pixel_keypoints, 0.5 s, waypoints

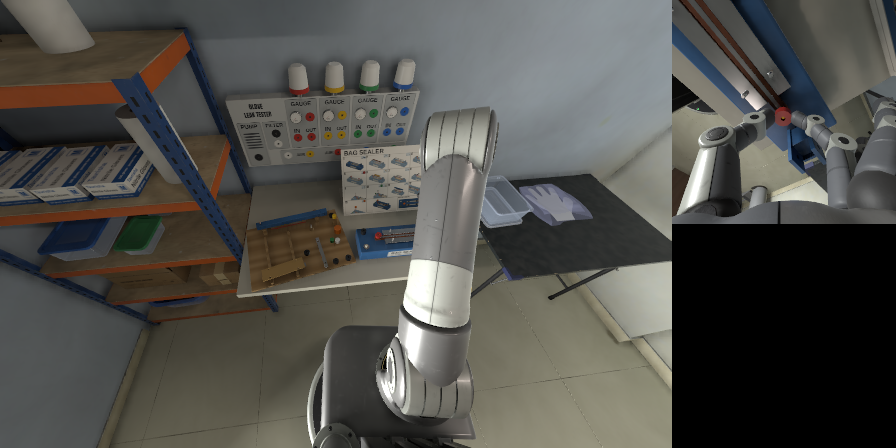R 390 18 926, 0 62 79, 54 -66 52, 19, tips 0 -24 175, 30 116 163, 0 19 177, -30 116 164. Base. Camera 1683, 0 -61 -79

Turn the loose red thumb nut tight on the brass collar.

R606476501597513495592497506t500496500i500504497m500503500r500504497
